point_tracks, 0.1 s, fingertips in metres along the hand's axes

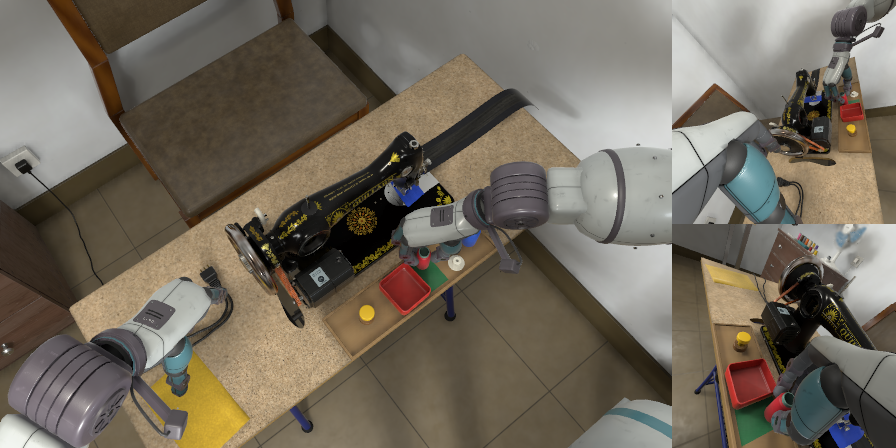R 163 56 1036, 4 41 91, -99 -12 10, 18, tips 21 37 153, 34 75 155, 9 76 154. L -190 156 784, 4 41 91, -31 87 -38, 83, tips 22 14 152, 22 -126 154, 8 -54 93. Base. Camera 1800, -3 -41 -91
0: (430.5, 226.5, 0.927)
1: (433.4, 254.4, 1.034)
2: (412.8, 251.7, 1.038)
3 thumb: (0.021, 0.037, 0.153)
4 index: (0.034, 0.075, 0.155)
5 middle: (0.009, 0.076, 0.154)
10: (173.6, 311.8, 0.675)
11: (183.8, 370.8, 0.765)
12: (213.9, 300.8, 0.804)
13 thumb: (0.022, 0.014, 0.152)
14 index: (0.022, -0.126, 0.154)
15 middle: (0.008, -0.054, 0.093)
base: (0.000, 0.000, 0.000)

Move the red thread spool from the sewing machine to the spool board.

0: (430.1, 228.4, 0.933)
1: (428.8, 255.2, 1.041)
2: (416.4, 253.6, 1.043)
3 thumb: (0.022, 0.044, 0.151)
4 index: (0.033, 0.071, 0.154)
5 middle: (0.009, 0.074, 0.153)
10: (173.5, 311.9, 0.675)
11: (183.7, 370.9, 0.764)
12: (213.8, 300.8, 0.804)
14 index: (0.022, -0.130, 0.153)
15 middle: (0.008, -0.054, 0.094)
